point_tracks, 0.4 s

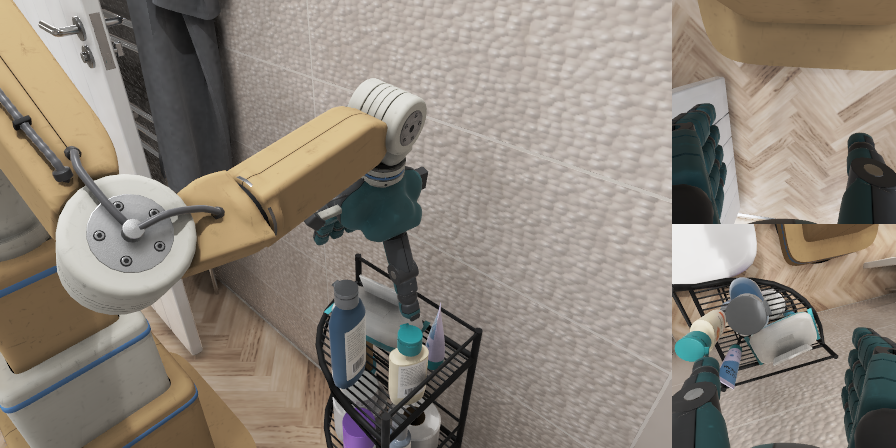R 59 57 780, 0 69 72, -51 -62 60, 156, tips 0 -97 180, 43 93 184, 14 93 184, -14 93 184, -43 93 184. L -706 247 1305, 5 72 69, -68 53 -50, 156, tips 0 96 181, 43 -93 184, 14 -93 184, -14 -93 184, -43 -93 184. Camera 1331, -4 -81 -58
0: (377.3, 204.2, 0.693)
1: (405.7, 299.8, 0.727)
2: (343.4, 224.1, 0.833)
3: (0.000, -0.097, 0.180)
4: (0.043, 0.093, 0.184)
5: (0.014, 0.093, 0.184)
6: (-0.014, 0.093, 0.184)
7: (-0.043, 0.093, 0.184)
10: (44.4, 288.5, 1.223)
11: (31.6, 339.2, 1.261)
12: (96.2, 297.3, 1.350)
13: (0.000, 0.096, 0.181)
14: (0.043, -0.093, 0.184)
15: (0.014, -0.093, 0.184)
16: (-0.014, -0.093, 0.184)
17: (-0.043, -0.093, 0.184)

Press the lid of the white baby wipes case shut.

0: (370.2, 182.4, 0.774)
1: (395.5, 264.7, 0.826)
2: (330.9, 198.8, 0.908)
3: (0.000, -0.096, 0.181)
